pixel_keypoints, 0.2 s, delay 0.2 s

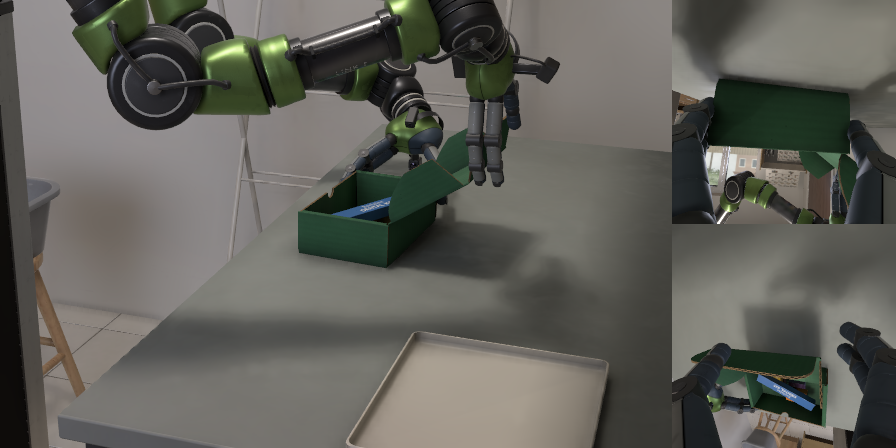R 210 -100 1378, 20 80 57, -37 60 -71, 110, tips 0 -64 145, 12 63 147, -12 62 147. L 90 -51 1639, -29 79 -54, 94 13 -31, 126, tips 0 73 145, 12 -72 147, -12 -76 145. Base. Camera 558, 2 -94 -35

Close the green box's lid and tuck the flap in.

R650296505673371507645462507t500500500i500500500m500500500 L578360500601456501516440499t500488504i500513503m500504502 B500500500
